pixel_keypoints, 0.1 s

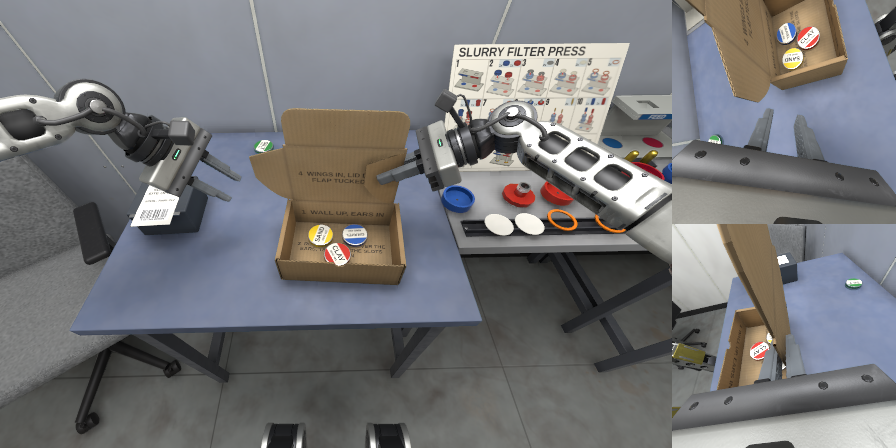R 89 -91 523, -87 27 42, 2 -82 57, 7. L -195 -69 513, 53 36 76, -38 91 -16, 31. Base. Head 0 52. Camera 518, 0 -62 -79

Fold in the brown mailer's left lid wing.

R614389501547432505546419499 L324377549391440523396410528 B500500500 E499499
